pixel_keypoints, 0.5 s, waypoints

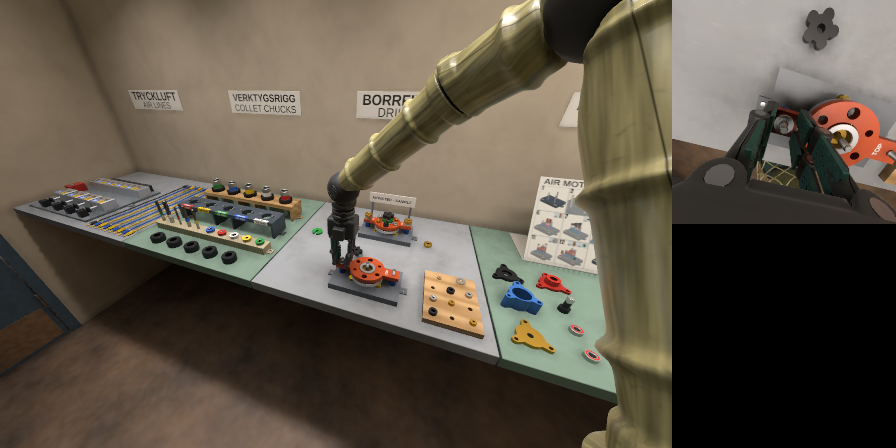R 21 104 719, 0 86 51, 94 17 -30, 27. Base. Head -2 31. Camera 536, 0 -86 -51

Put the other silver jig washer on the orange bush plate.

R528483459518534462533538462 E501500
